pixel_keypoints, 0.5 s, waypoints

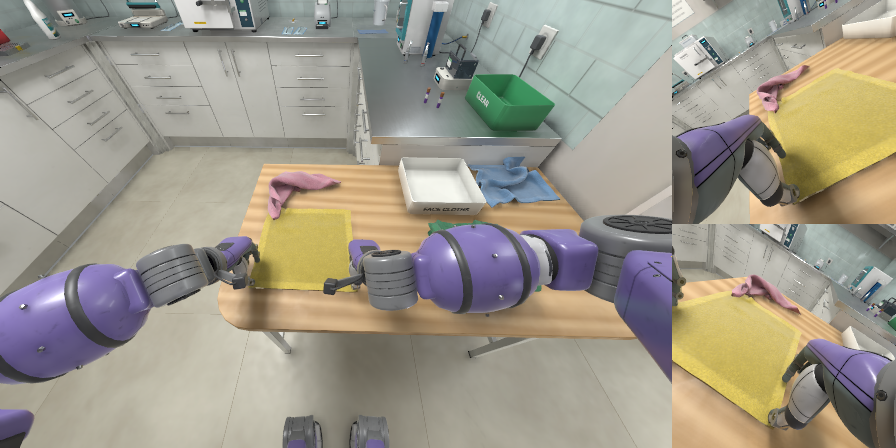R 41 115 528, -8 62 78, -2 -78 62, 28, tips 15 17 125, 15 76 126, 6 44 75, -10 40 67. L -196 108 533, 9 61 78, 0 79 -62, 27, tips 15 -18 124, 15 -76 125, 6 -44 74, -10 -40 66. Base. Head 0 52. Camera 1310, 0 -62 -78

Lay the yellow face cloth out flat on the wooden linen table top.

R525533513517586515516563506t500500500i500499500m500500499r500500500 L394528512414585506419554513t500500500i500500500m500500499r500500500 B500500500
